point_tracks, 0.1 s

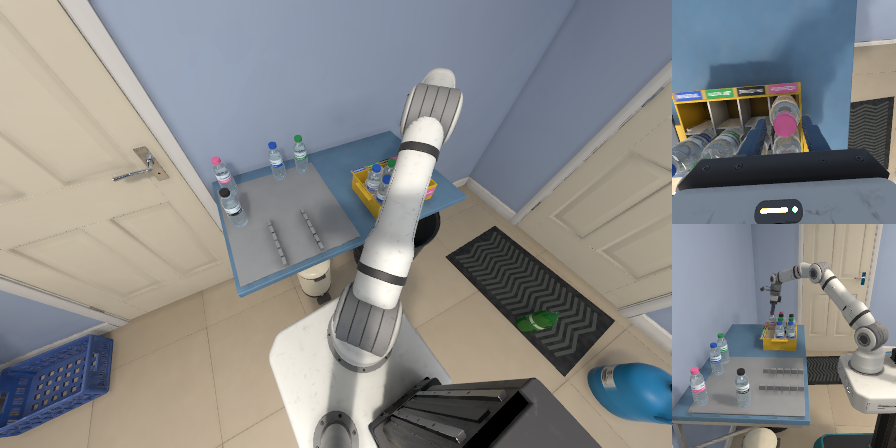R 295 -317 893, -6 49 87, 89 -36 27, 50. Base. Camera 692, 0 -60 -80
0: (421.1, 116.4, 0.788)
1: (401.9, 146.0, 0.883)
2: (416.1, 141.2, 0.902)
base: (0.000, 0.000, 0.000)

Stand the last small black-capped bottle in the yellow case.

0: (421.5, 114.5, 0.783)
1: (402.2, 144.4, 0.878)
2: (416.5, 139.7, 0.897)
